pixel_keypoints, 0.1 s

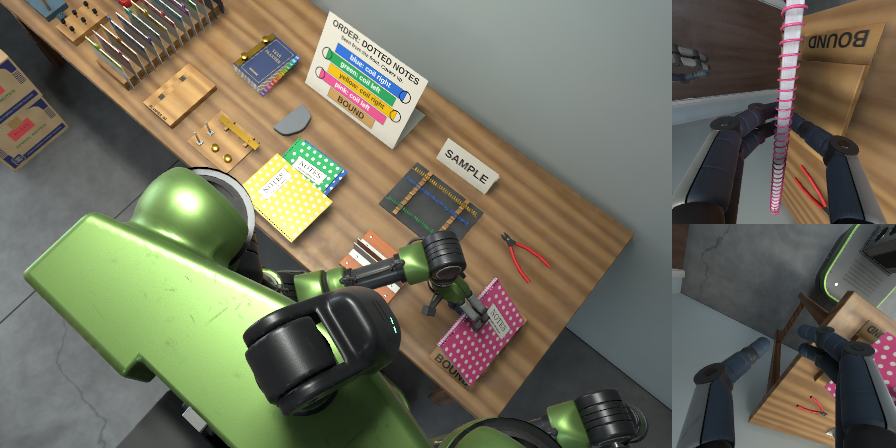R 504 395 1100, 1 34 94, -99 -10 5, 30, tips 0 -24 145, 12 23 147, -12 23 146. L 303 212 1213, 57 72 38, -44 -13 89, 2, tips 0 10 145, 12 -9 146, -12 -9 146. Base. Camera 1336, -1 -35 -94

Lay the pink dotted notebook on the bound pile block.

R780794500766797500738792501t500500500i500500500m500501500 L611577530635630526640632531t500479489i500517492m500518491 B500500500
